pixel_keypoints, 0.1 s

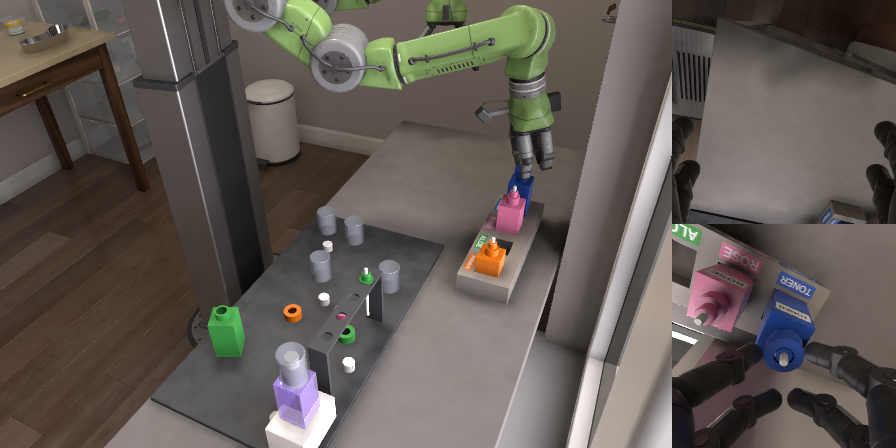R 367 -111 1057, 25 78 57, 3 -59 80, 30, tips 19 -23 147, 18 23 147, -18 10 143, -18 -10 143. L 255 -381 1342, 3 89 45, 98 5 -18, 126, tips 18 74 147, 18 -74 147, -18 -74 147, -18 74 147. Base. Camera 1453, -6 -80 -59

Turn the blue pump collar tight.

R692326499701420503681399507t500497500i500504500m500513503r500486503 L608180500 B500500500
